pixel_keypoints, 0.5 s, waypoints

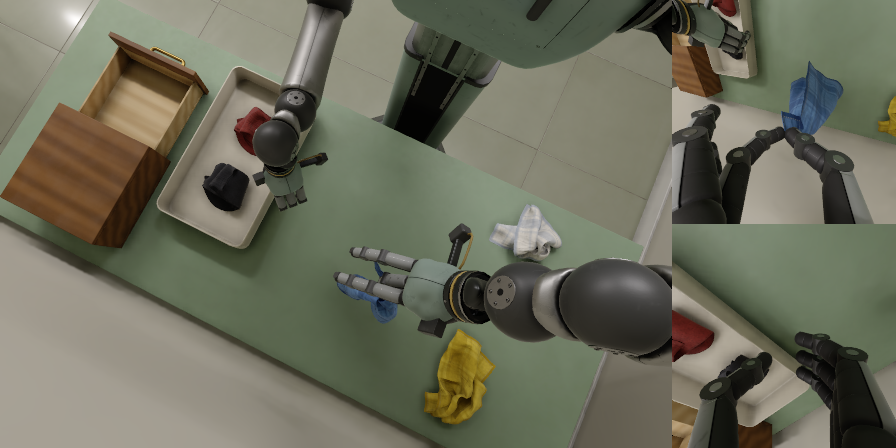R -116 -78 861, -6 25 97, 40 89 -21, 27, tips 0 -23 145, 23 21 147, 0 21 147, -23 21 147. L 86 101 573, -43 11 90, 80 51 32, 0, tips 0 10 145, 23 -78 145, 0 -5 148, -23 -87 142. Base. Camera 1783, 0 -14 -99

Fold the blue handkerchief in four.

R445418500444433501454463499t500500500i500500500m500500500r500500500 L578587504535588503525579503t500472483i500500500m500542468r500498498 B500500500
